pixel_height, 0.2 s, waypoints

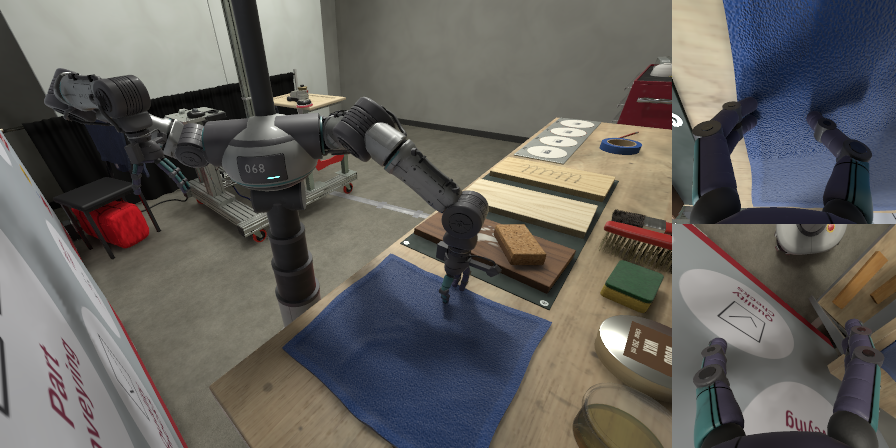R -366 247 560, 0 100 0, 100 0 0, 83, tips 0 -50 96, 8 49 97, -8 49 97. L 188 444 432, 0 100 0, -71 0 -70, 37, tips 0 23 96, 8 -25 97, -8 -25 97. Camera 456, -4 54 84, 100 8 0

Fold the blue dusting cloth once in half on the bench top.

R160187210 L449283032500500500497t500498499i500502499m500501500
